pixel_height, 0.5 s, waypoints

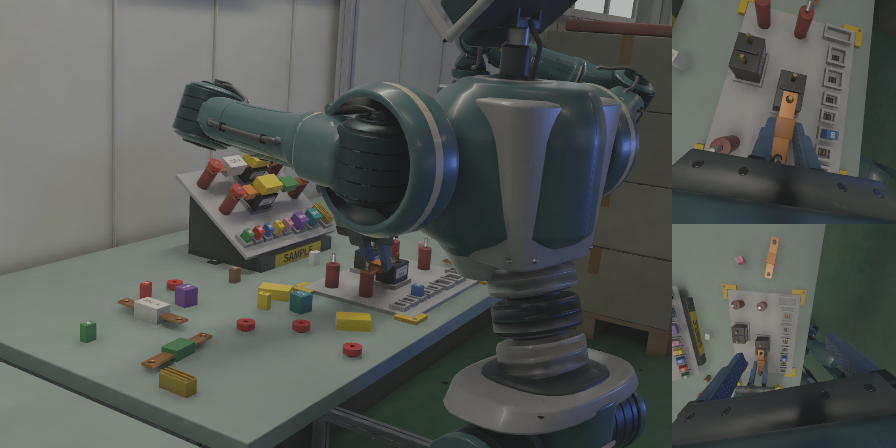R 253 219 1532, 0 100 1, 96 0 -27, 110. L 104 417 1430, 27 86 43, 84 0 -54, 24. Base. Camera 480, 2 24 97, 100 -7 0

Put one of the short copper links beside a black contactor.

R461150261500500500500 L377261063499499500512 B499500500
